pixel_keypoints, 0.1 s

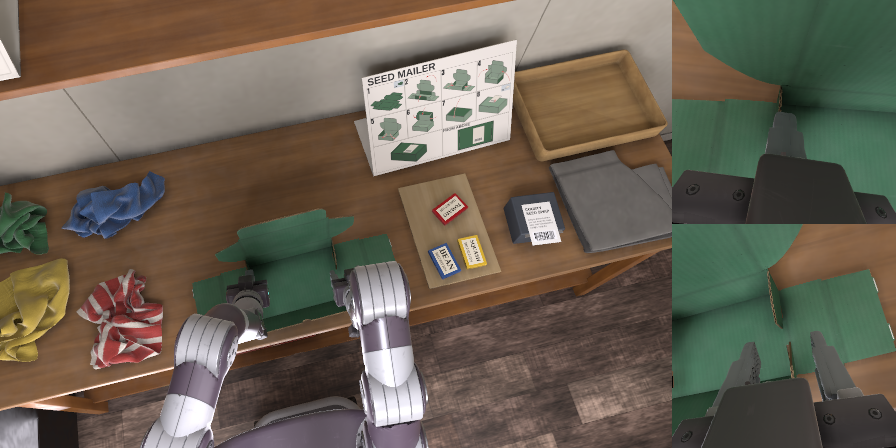R 25 125 1324, -18 -26 95, 98 -17 14, 54. L -217 133 1354, -12 -37 92, 99 -15 6, 0. Base. Camera 1390, 0 -37 -93

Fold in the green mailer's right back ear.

R518607500495582503525573499 L412613502417577502409579502 B500500500
